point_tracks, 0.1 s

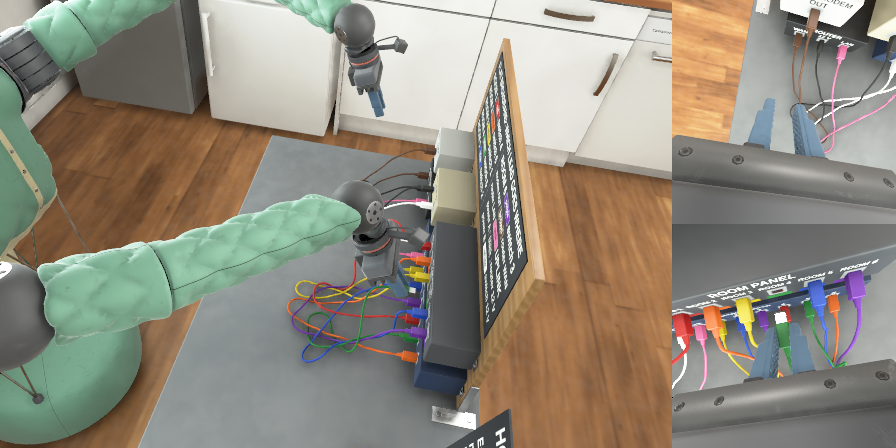R 121 115 954, 42 68 60, -16 71 -69, 14. L 105 -279 1231, 31 70 64, -16 71 -69, 22. Camera 902, 8 -69 -72
0: (375.9, 242.3, 0.882)
1: (400.7, 277.6, 0.966)
2: (399.2, 292.0, 0.943)
10: (364.9, 61.7, 1.154)
11: (377.7, 111.6, 1.216)
12: (379.4, 102.0, 1.245)

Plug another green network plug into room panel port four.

0: (383.5, 244.9, 0.882)
1: (407.8, 282.9, 0.960)
2: (407.1, 291.4, 0.946)
10: (364.8, 61.7, 1.154)
11: (377.6, 111.6, 1.216)
12: (379.4, 102.0, 1.245)
